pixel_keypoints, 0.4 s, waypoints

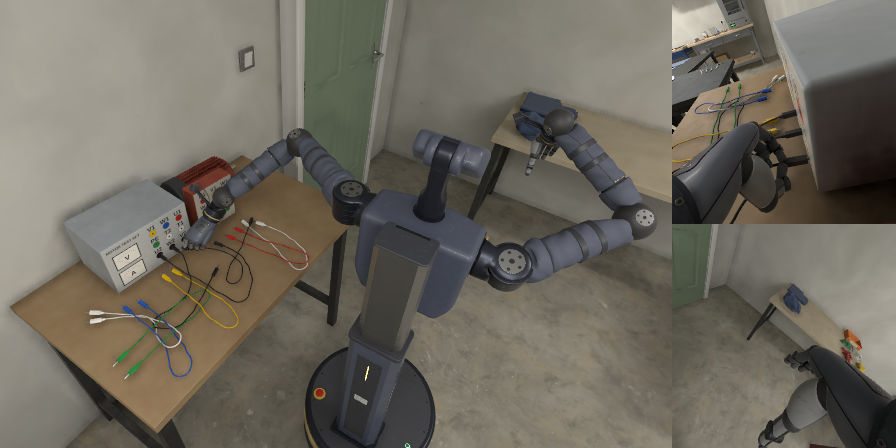R 617 -193 1312, -7 73 68, 49 -57 66, 96, tips 15 -12 123, 21 106 124, 4 106 125, -13 107 122, -28 104 102. L -501 75 1446, -38 56 74, 42 -60 68, 0, tips 15 -41 106, 19 -55 108, 6 -45 62, -10 -43 56, -22 -42 51. Base. Camera 1107, 7 -73 -68

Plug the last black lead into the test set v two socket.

R708356502689420501695394501t500500500 L360498506357524505352529506t507475478i507526478m500500500r500500500l501501501 B500500500
